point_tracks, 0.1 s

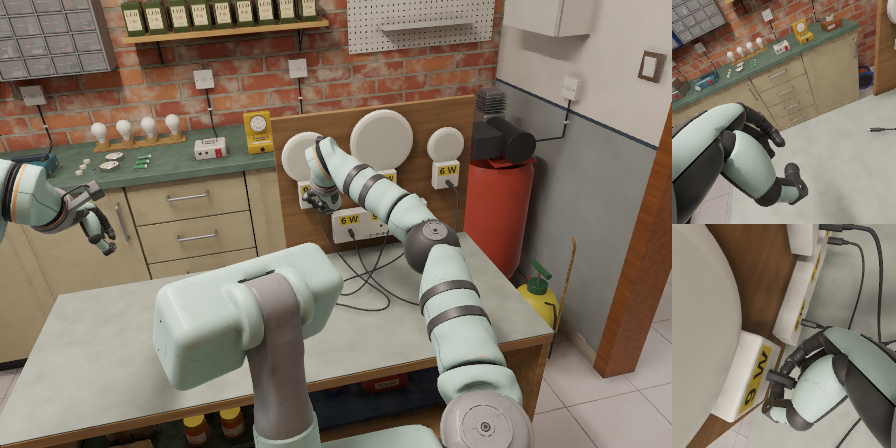R -55 -41 1110, -64 26 73, 73 50 46, 6, tips 15 25 90, 16 49 91, 5 38 52. L -366 35 784, 40 71 58, 39 44 -81, 13, tips 14 -22 90, 14 -57 91, 5 -36 62. Base. Camera 677, -6 -87 -50
0: (344.6, 189.5, 1.023)
1: (307.1, 202.8, 1.104)
2: (315.5, 208.4, 1.116)
3: (0.015, 0.025, 0.090)
4: (0.016, 0.049, 0.091)
5: (0.005, 0.038, 0.052)
10: (60.2, 189.8, 0.714)
11: (113.8, 249.0, 0.771)
12: (113.5, 239.6, 0.797)
13: (0.014, -0.022, 0.090)
14: (0.014, -0.057, 0.091)
15: (0.005, -0.036, 0.062)
base: (0.000, 0.000, 0.000)

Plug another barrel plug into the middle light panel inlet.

0: (344.7, 189.5, 1.023)
1: (305.5, 201.7, 1.102)
2: (317.0, 209.5, 1.118)
3: (0.014, 0.019, 0.090)
4: (0.014, 0.058, 0.091)
5: (0.005, 0.038, 0.057)
10: (60.3, 189.7, 0.714)
11: (113.8, 249.0, 0.770)
12: (113.5, 239.5, 0.797)
14: (0.014, -0.058, 0.091)
